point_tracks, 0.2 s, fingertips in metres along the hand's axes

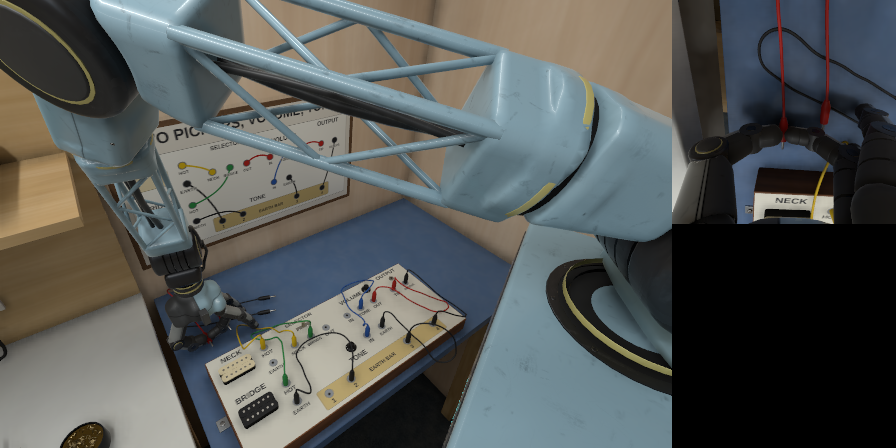R -299 269 833, 1 80 61, 77 -39 51, 2, tips 0 -14 157, 30 100 174, 0 11 159, -30 103 172. Base. Camera 724, 2 -81 -59
0: (194.9, 304.1, 0.760)
1: (203.0, 340.3, 0.827)
2: (211.8, 335.2, 0.838)
3 thumb: (0.000, -0.014, 0.157)
4 index: (0.030, 0.100, 0.174)
5 middle: (0.000, 0.011, 0.159)
6 ring: (-0.030, 0.103, 0.172)
base: (0.000, 0.000, 0.000)

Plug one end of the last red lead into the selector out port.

0: (197.7, 306.4, 0.765)
1: (204.0, 343.0, 0.830)
2: (212.2, 338.5, 0.840)
3 thumb: (0.000, 0.002, 0.147)
4 index: (0.030, 0.095, 0.177)
5 middle: (0.000, -0.015, 0.141)
6 ring: (-0.030, 0.096, 0.175)
